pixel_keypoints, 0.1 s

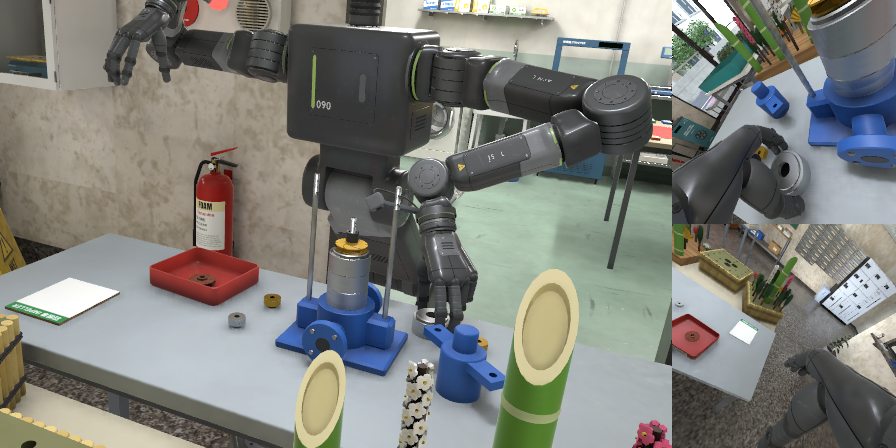R -385 -295 1219, -7 95 31, -50 24 -83, 96, tips 15 -12 123, 21 106 124, 4 106 125, -13 107 122, -28 104 102. L 153 151 958, -7 95 31, -24 -32 92, 70, tips 15 -5 125, 24 -89 125, 7 -89 125, -10 -40 66, -22 -39 60. Base. Camera 455, 7 -95 -31

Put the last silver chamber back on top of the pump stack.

R308188500t500500500 L605537501584625499605662503t500499500i500502500m500501500r500500499l500500500 B500500500
